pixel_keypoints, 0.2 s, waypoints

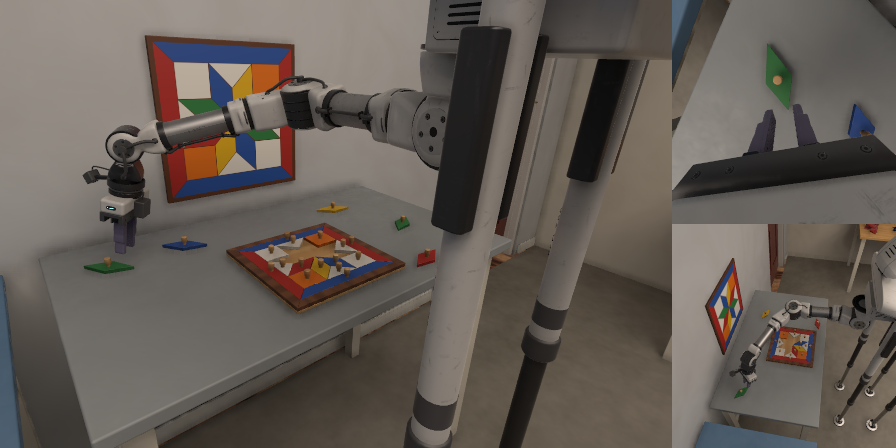R -460 44 865, -22 90 37, 3 -37 93, 26. Base. Camera 449, 3 -92 -38

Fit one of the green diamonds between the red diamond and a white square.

R274456501266537502278524502
